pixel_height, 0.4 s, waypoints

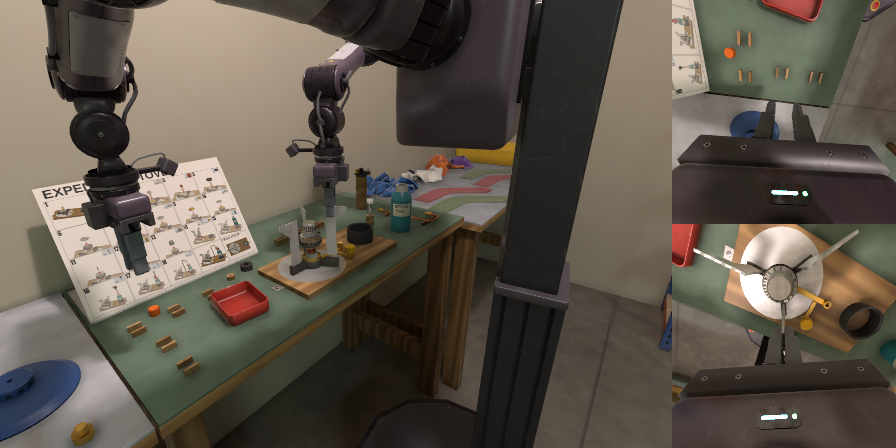R -23 271 780, -1 100 0, 21 0 98, 2. L -334 252 498, 0 100 0, 77 0 -63, 22. Base. Camera 434, -1 36 93, 100 4 0

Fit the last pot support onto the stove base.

R329211162500500500498 L135264181 B500500500
